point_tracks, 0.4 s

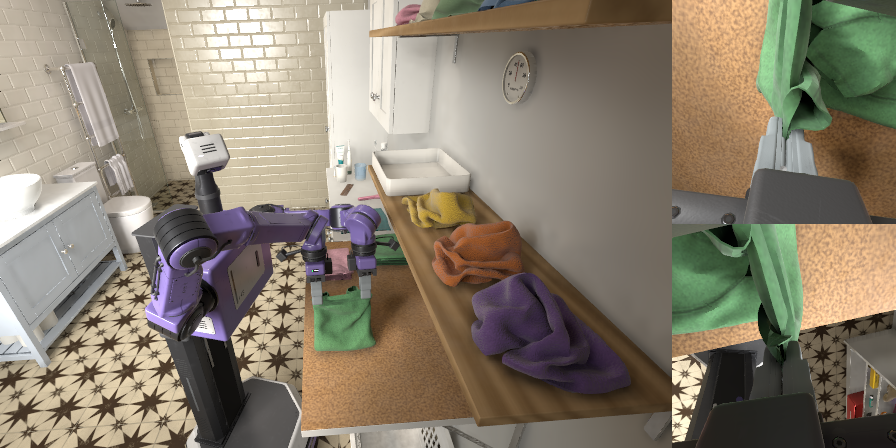R -52 207 954, 5 95 30, 10 29 -95, 6. L 83 193 970, 5 95 30, -10 -30 95, 5. Base. Camera 1647, -3 -88 -47
0: (313.5, 257.8, 0.919)
1: (316.1, 295.5, 0.966)
2: (316.5, 300.1, 0.942)
10: (363.2, 252.2, 0.933)
11: (363.5, 289.5, 0.981)
12: (365.1, 293.8, 0.958)
base: (0.000, 0.000, 0.000)

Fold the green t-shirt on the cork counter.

0: (308.3, 263.5, 0.894)
1: (311.2, 302.0, 0.941)
2: (310.8, 306.7, 0.919)
10: (360.2, 260.0, 0.900)
11: (360.5, 298.6, 0.947)
12: (361.2, 302.8, 0.925)
base: (0.000, 0.000, 0.062)
